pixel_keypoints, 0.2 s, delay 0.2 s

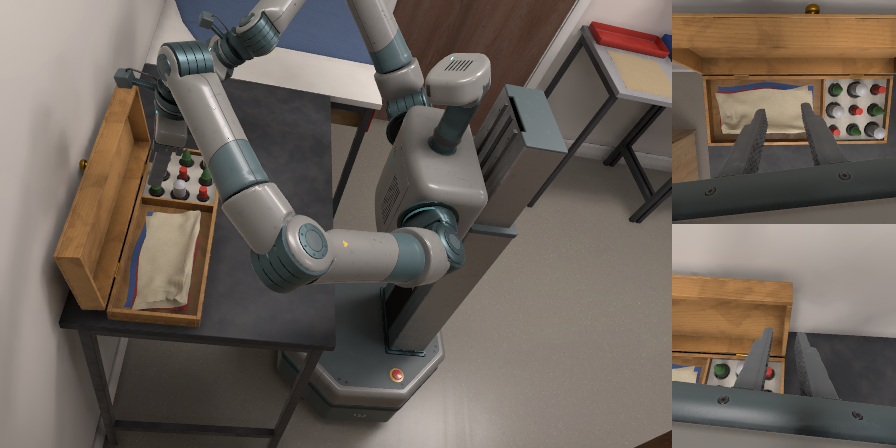R -382 -304 1228, -85 33 40, 3 -74 67, 29. L -343 -106 1040, -42 55 72, -14 -83 55, 45. Base. Camera 1054, 23 -61 -76

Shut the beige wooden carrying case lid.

R358260505316306505319286503 L323324510316375510310411506 B500500500
